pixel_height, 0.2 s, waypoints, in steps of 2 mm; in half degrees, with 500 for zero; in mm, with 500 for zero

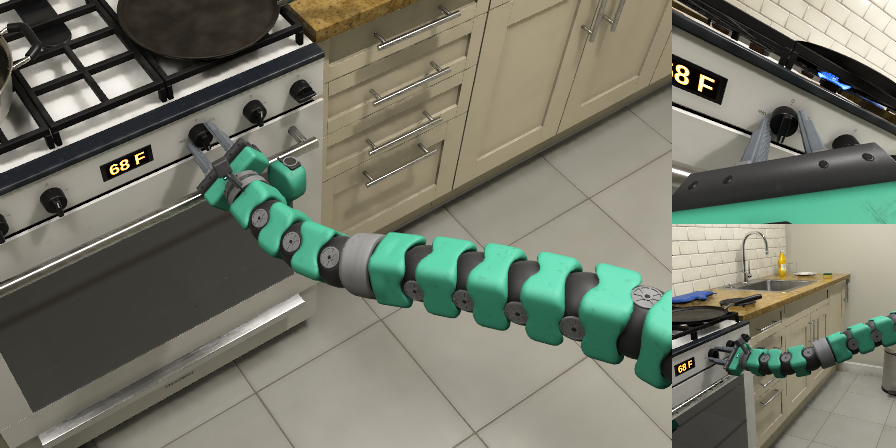R -191 1037 1009, -57 -1 82, 64 -63 44, 36. Camera 1870, 2 78 63, 100 -3 0

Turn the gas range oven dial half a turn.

R204137416489500513490
